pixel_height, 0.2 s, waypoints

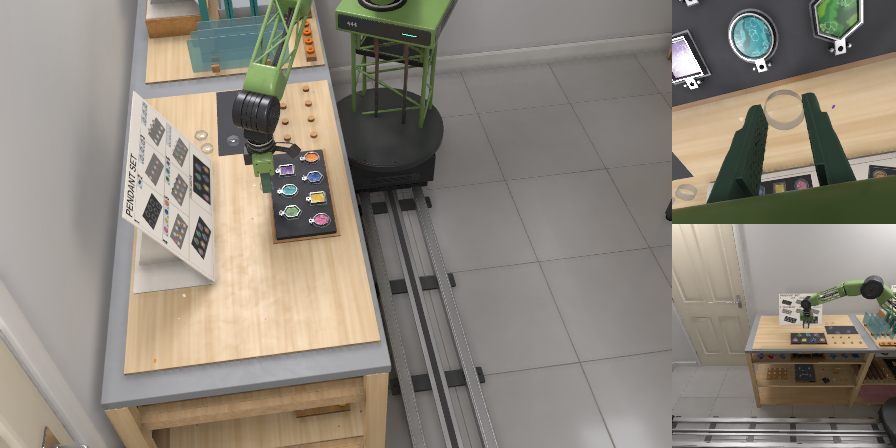R -212 1289 1266, 0 100 1, 13 1 -99, 32. Base. Camera 1359, -2 75 66, 100 3 0

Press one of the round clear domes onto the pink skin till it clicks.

R287193070500499500494 B500500500
